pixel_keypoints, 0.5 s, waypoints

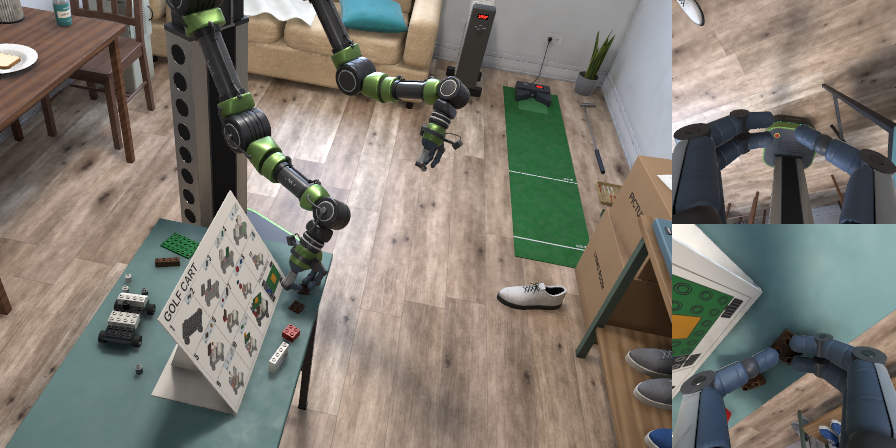R -87 170 1547, -10 76 64, 77 -35 53, 11, tips 0 -14 129, 12 14 131, -12 14 131. L 271 -167 1763, -10 76 64, -57 48 -66, 20, tips 0 19 129, 12 -18 131, -12 -18 131. Base. Camera 1142, 10 -76 -64

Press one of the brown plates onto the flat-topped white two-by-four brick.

R470523475465579476471575472t500505498i500495497m500495497 L597365500584421498593411502t500500500i500500500m500500500
